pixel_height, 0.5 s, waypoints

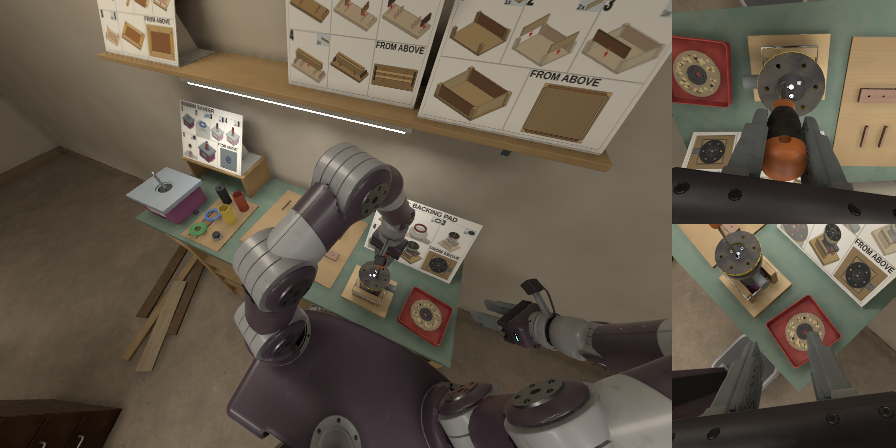R 380 595 171, -29 82 49, 87 1 50, 44. L 155 649 355, 1 100 1, -78 0 63, 33. Base. Camera 975, 0 80 61, 100 0 0

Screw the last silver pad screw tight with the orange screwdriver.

R483310381 L383257325501625501468 B500500500
